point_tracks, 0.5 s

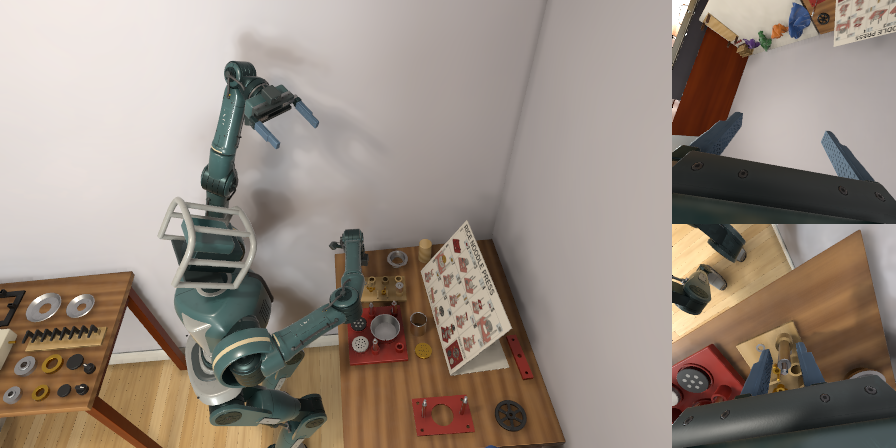R 80 188 1676, 11 67 73, 22 -73 64, 34. L -95 -215 1049, 66 72 -22, 71 -50 50, 110. Base. Camera 2212, -10 -67 -73
0: (354.0, 253.3, 1.588)
1: (355.1, 279.2, 1.658)
2: (357.9, 267.5, 1.693)
10: (262.0, 97.3, 1.075)
11: (314.5, 120.2, 1.081)
12: (272.4, 142.5, 1.017)
base: (0.000, 0.000, 0.000)

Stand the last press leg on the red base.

0: (354.3, 253.8, 1.590)
1: (356.3, 275.9, 1.671)
2: (357.4, 271.6, 1.684)
